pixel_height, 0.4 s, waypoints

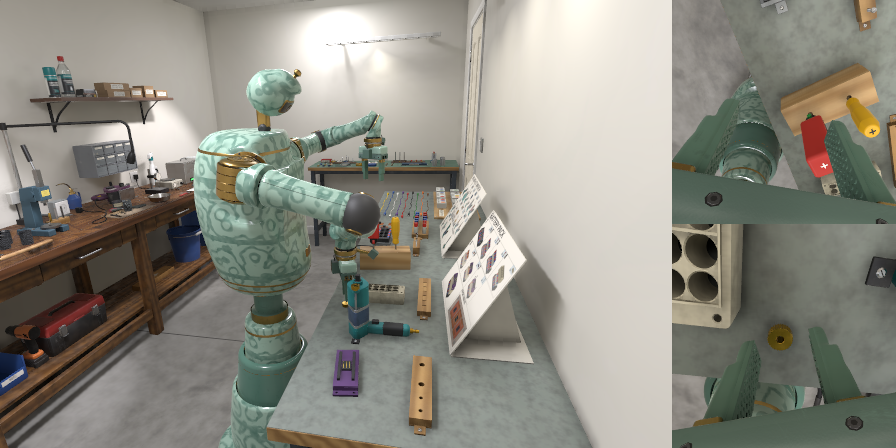R 12 566 1100, 0 100 -1, 13 -1 -99, 39. L 137 288 1548, 0 100 -1, 71 0 -70, 68. Base. Camera 613, -1 29 96, 100 4 0

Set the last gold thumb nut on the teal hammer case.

R345296037500500500500 L372176325 B500500500
